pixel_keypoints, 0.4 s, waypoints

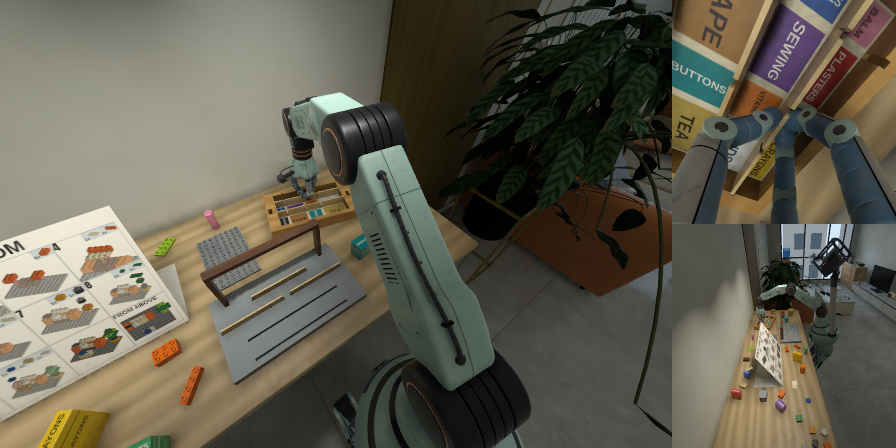R -100 -101 814, 0 69 73, -34 -68 65, 0, tips 0 -10 146, 5 4 146, -5 4 146. Base. Head -34 49. Camera 1529, 0 -66 -75

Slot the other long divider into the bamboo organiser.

R467408496471457493469450501t500495500i505503501m495503501 B500500500
